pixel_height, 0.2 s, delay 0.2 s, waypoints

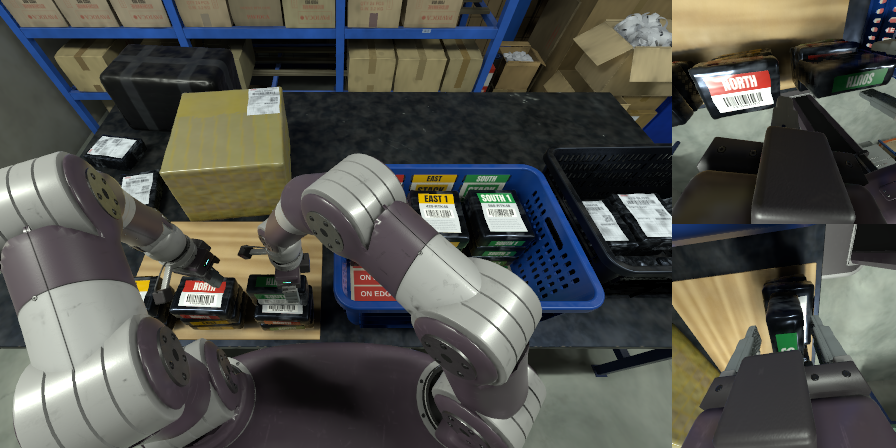R -103 701 313, 0 100 -1, 7 -1 -100, 72. L -277 666 303, 23 97 1, 94 -22 -28, 0. Base. Head 0 55. Camera 899, 0 82 57, 100 0 0

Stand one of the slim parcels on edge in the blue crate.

R288283196500509499500 L213279236500499500500 B500500500
